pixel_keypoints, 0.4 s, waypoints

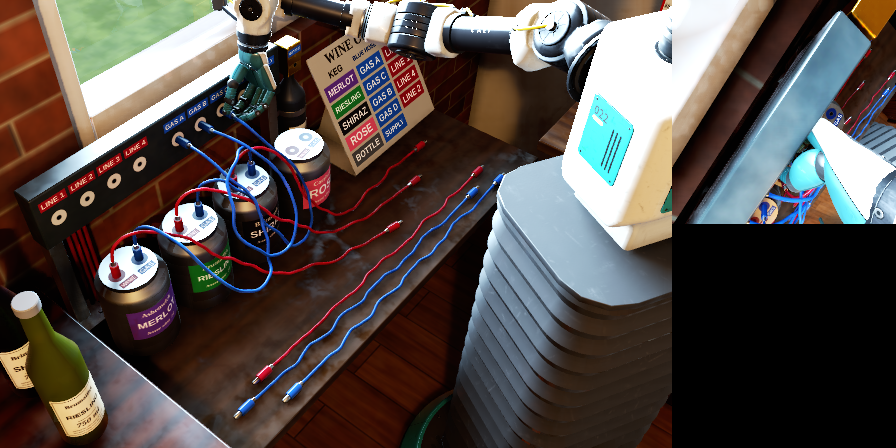R -211 -227 1464, -51 86 6, 46 21 86, 9, tips 14 36 124, 21 60 126, 3 59 125, -13 56 122, -28 55 110. Base. Camera 1187, 1 -69 -72

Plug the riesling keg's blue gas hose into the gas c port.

R432240497396312493408324502t501491500i500506498m501507500r501511500l500513500 B500500500
